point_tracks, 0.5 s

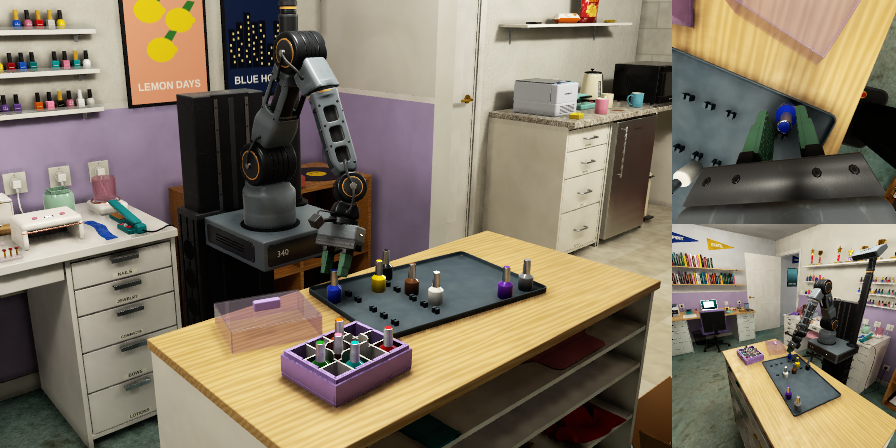R -3 103 1491, -18 98 -9, -90 -12 43, 29. Base. Camera 622, 0 -95 -30
0: (343.3, 216.7, 1.502)
1: (343.5, 270.8, 1.481)
2: (324.0, 267.4, 1.502)
base: (0.000, 0.000, 0.000)

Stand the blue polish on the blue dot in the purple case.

0: (343.3, 216.7, 1.502)
1: (337.7, 269.8, 1.487)
2: (329.7, 268.4, 1.495)
